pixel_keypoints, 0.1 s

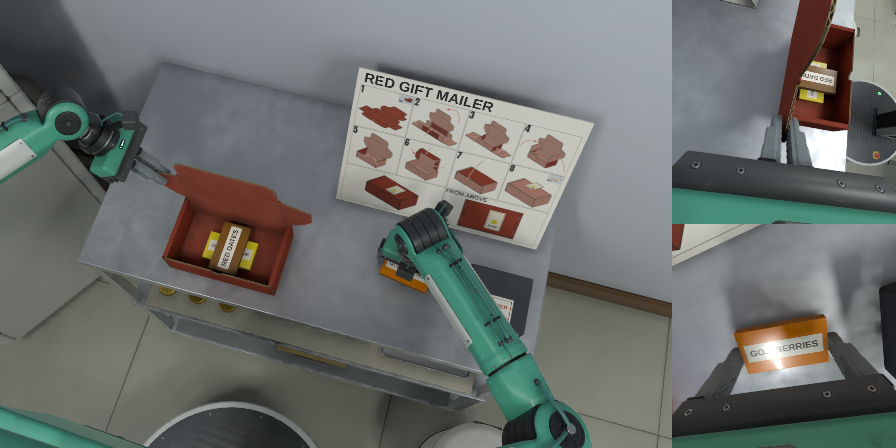R 141 91 1293, -1 36 93, 90 40 -14, 99. L -324 -90 1212, 57 43 70, -25 90 -35, 7. Base. Camera 1263, 1 -35 -94

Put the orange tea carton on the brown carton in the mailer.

R574529471540542474594577474 L273376500322438499328414501 B500500500
